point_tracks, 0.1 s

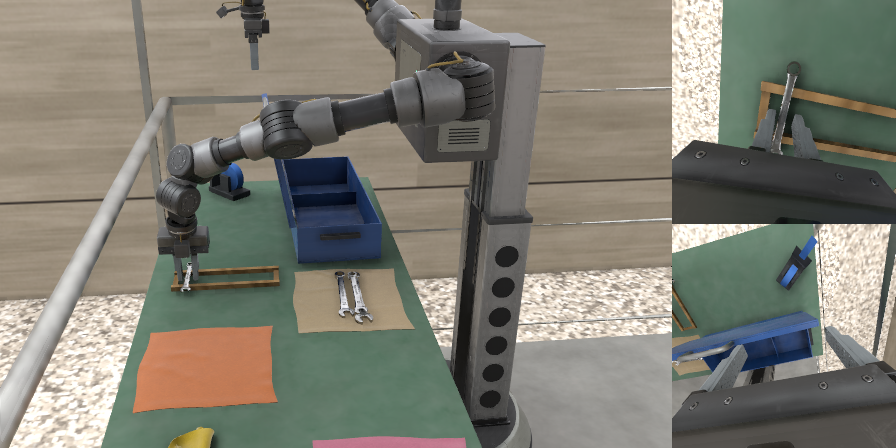R -229 -458 1899, 0 91 41, -12 -41 90, 110. L -348 118 1585, -2 85 53, 100 -3 8, 24. Base. Camera 786, 0 -91 -41
0: (251.5, 16.1, 1.850)
1: (253.9, 64.9, 1.841)
2: (253.5, 56.0, 1.958)
10: (181.7, 230.3, 1.521)
11: (196.6, 272.9, 1.586)
12: (177.4, 273.5, 1.583)
base: (0.000, 0.000, 0.000)

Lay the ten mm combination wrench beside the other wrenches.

0: (251.5, 16.1, 1.850)
1: (253.9, 64.9, 1.840)
2: (253.5, 56.0, 1.958)
10: (181.7, 230.3, 1.521)
11: (191.3, 273.1, 1.586)
12: (182.6, 273.4, 1.584)
